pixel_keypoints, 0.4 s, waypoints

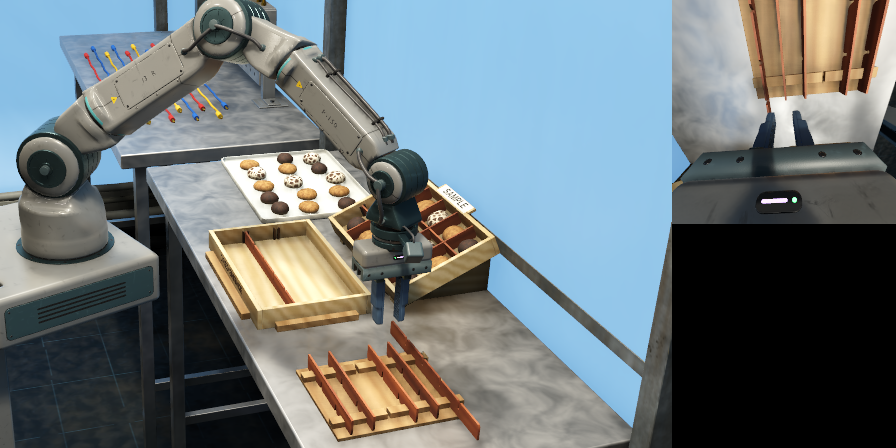R 80 136 1599, -4 91 41, -94 11 -33, 24. Base. Camera 1706, 4 -91 -41

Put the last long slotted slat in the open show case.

R599576457606681458580687458 B500500500
